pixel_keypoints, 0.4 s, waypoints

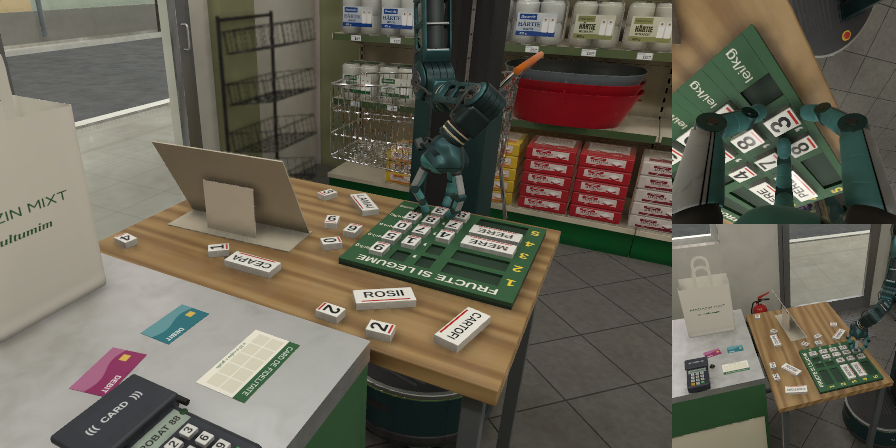R 231 -37 1202, 1 90 44, 100 1 -3, 47, tips 0 -32 153, 27 16 153, -28 16 152. Base. Camera 500, 0 -91 -42

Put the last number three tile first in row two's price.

R592376505576454503602454503t500502500i501500500m500500501 B500500500
